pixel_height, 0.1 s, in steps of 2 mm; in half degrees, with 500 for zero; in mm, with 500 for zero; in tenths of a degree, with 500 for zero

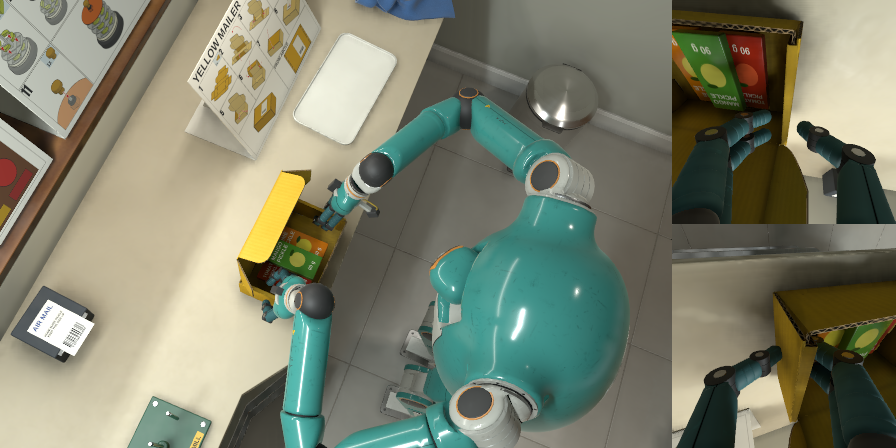R 103 1532 562, -40 91 -12, -33 -26 -91, 5, tips 0 -10 142, 12 12 145, -12 13 145. L -12 1473 358, -35 89 28, -39 13 -91, 28, tips 0 23 145, 12 -22 147, -12 -22 147. Base. Camera 2390, 8 94 33, 100 -9 0

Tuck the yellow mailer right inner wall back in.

R323216427496499501495t500504498i500496499m500495498 L271291466496500499501t500501501i500500500m500499500 B500500500
